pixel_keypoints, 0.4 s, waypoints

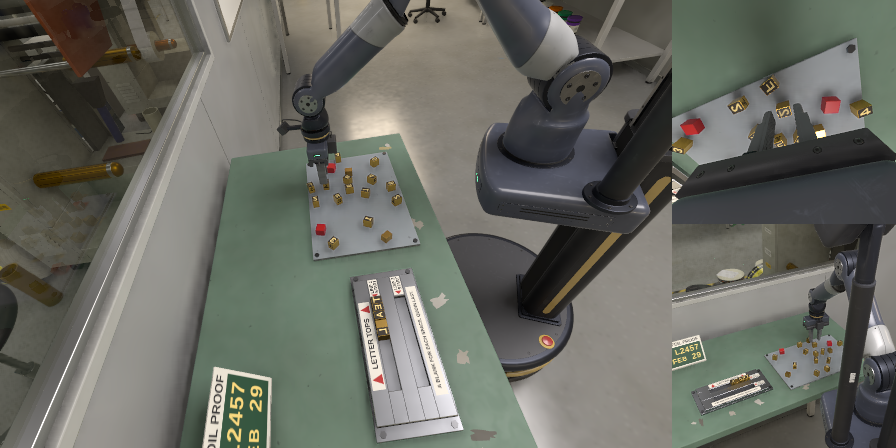R -34 -132 849, 10 65 75, -1 -75 66, 29. Base. Camera 594, -10 -65 -75

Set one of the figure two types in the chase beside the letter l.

R480371503 B500500500
